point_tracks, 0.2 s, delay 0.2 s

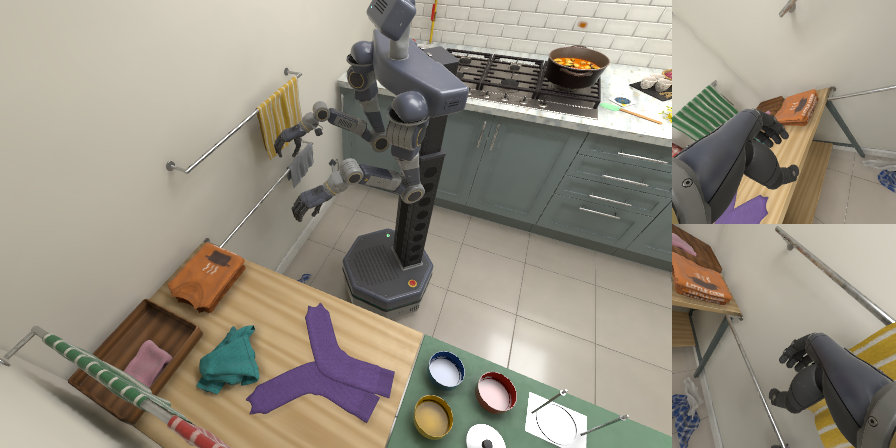R -213 -306 1485, -25 70 67, -93 2 -37, 43, tips 15 18 124, 21 76 125, 4 76 125, -13 77 122, -27 79 109. L -110 -37 1239, -24 70 67, 93 -2 36, 44, tips 15 -18 124, 21 -76 125, 4 -76 125, -13 -77 122, -27 -79 109. Base. Camera 1899, -6 -66 -75
0: (290.7, 128.9, 1.405)
1: (293.3, 153.6, 1.497)
2: (279.2, 152.8, 1.474)
3: (0.015, 0.018, 0.124)
4: (0.021, 0.076, 0.125)
5: (0.004, 0.076, 0.125)
6: (-0.013, 0.077, 0.122)
7: (-0.027, 0.079, 0.109)
10: (311.5, 187.4, 1.159)
11: (313.3, 212.7, 1.250)
12: (296.6, 212.9, 1.227)
13: (0.015, -0.018, 0.124)
14: (0.021, -0.076, 0.125)
15: (0.004, -0.076, 0.125)
16: (-0.013, -0.077, 0.122)
17: (-0.027, -0.079, 0.109)
base: (0.000, 0.000, 0.000)

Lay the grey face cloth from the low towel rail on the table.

0: (290.7, 129.0, 1.405)
1: (293.3, 153.6, 1.496)
2: (279.2, 152.9, 1.473)
5: (0.004, 0.077, 0.125)
6: (-0.013, 0.077, 0.121)
10: (311.6, 187.4, 1.159)
11: (313.4, 212.7, 1.250)
12: (296.6, 212.9, 1.227)
13: (0.015, -0.017, 0.124)
16: (-0.013, -0.078, 0.122)
17: (-0.028, -0.079, 0.109)
base: (-0.038, -0.025, -0.251)
